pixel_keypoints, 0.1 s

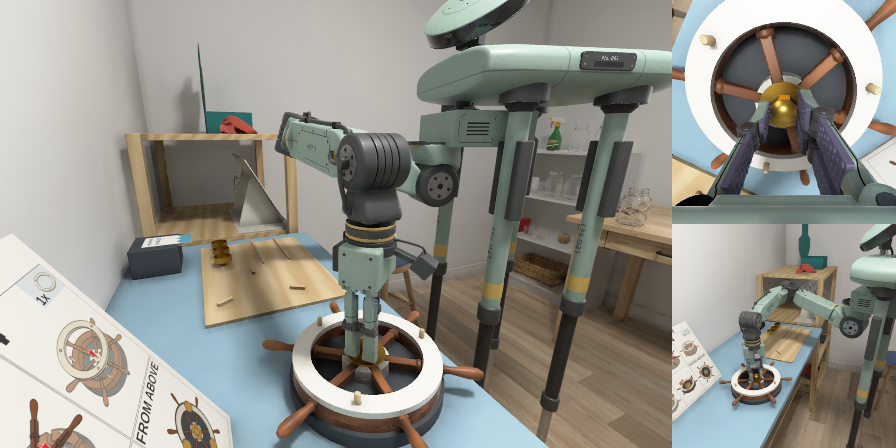R 43 162 436, 0 96 27, -44 25 -86, 27. Base. Camera 1144, 0 -96 -28

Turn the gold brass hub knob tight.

R532549501537658487522676517 B500500500
